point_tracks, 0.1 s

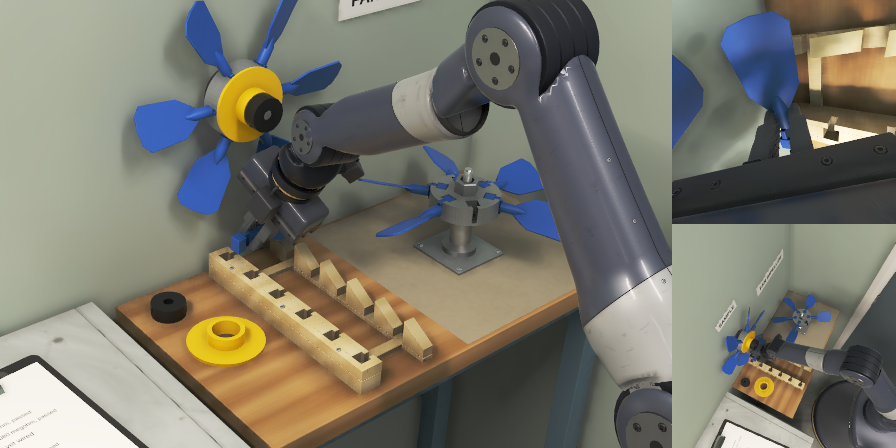R -107 14 1452, -44 53 73, 62 76 -18, 13. Base. Camera 831, 5 -86 -52
0: (290.5, 182.5, 1.365)
1: (244.8, 223.9, 1.455)
2: (260.2, 243.3, 1.449)
base: (0.000, 0.000, 0.000)

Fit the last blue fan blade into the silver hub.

0: (312.9, 175.7, 1.365)
1: (260.1, 227.3, 1.441)
2: (271.7, 237.8, 1.440)
